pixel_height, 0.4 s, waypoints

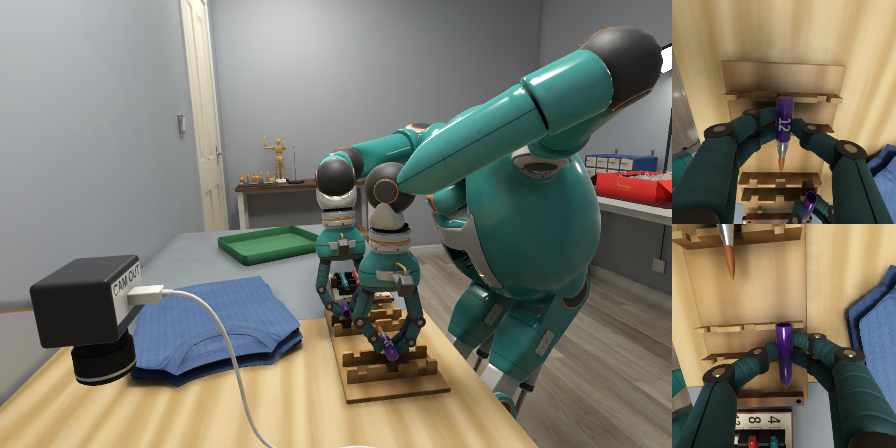R 5 310 707, 4 99 -15, -99 2 -12, 10, tips 0 -13 145, 12 15 147, -12 14 147. L 67 311 570, -3 100 0, -99 -3 -12, 11, tips 0 14 145, 12 -14 147, -12 -14 146. Base. Camera 365, -1 21 98, 100 4 0

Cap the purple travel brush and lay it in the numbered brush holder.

R362281087515528458490t500520490i500483493m500482492 L370311087501532542489t500481491i500517493m500515494 B499501500
